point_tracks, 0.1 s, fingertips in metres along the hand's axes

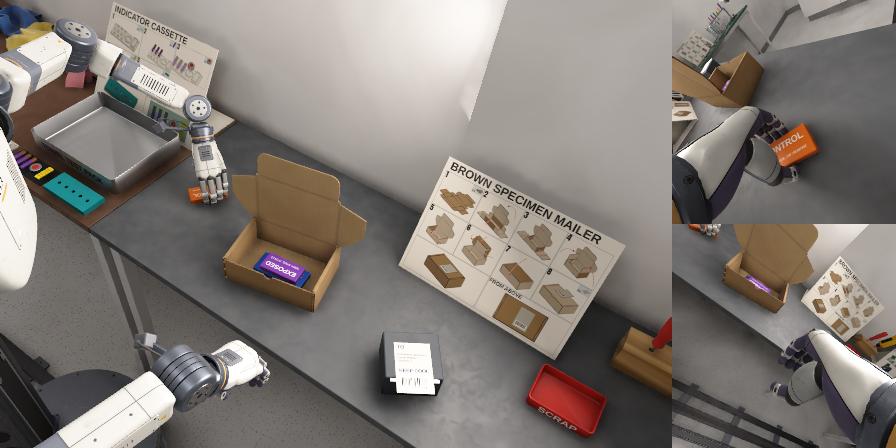R -182 280 1026, -7 68 73, 56 -58 59, 30, tips 15 24 124, 21 69 125, 4 70 125, -12 70 121, -28 72 110. L -352 -89 1584, -7 68 73, -33 -70 63, 53, tips 15 -12 125, 21 -81 126, 4 -80 126, -12 -80 121, -28 -80 110. Base. Camera 1134, 6 -68 -73
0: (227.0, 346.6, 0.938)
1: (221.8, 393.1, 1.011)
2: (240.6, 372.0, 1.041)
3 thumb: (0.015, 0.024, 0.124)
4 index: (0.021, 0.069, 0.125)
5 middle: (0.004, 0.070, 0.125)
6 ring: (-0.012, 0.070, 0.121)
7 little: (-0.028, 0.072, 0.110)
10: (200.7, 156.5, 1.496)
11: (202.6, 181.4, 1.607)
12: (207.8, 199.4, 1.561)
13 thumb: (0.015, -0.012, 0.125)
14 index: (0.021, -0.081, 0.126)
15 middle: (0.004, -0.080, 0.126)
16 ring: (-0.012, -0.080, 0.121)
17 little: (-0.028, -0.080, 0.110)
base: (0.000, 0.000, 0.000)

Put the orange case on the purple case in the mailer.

0: (226.8, 346.8, 0.938)
1: (221.6, 393.3, 1.011)
2: (240.5, 372.1, 1.040)
3 thumb: (0.015, 0.024, 0.125)
10: (200.7, 156.4, 1.496)
11: (202.9, 182.3, 1.604)
12: (207.5, 198.3, 1.563)
13 thumb: (0.015, -0.015, 0.124)
14 index: (0.021, -0.076, 0.125)
15 middle: (0.004, -0.074, 0.126)
16 ring: (-0.012, -0.075, 0.121)
17 little: (-0.028, -0.078, 0.109)
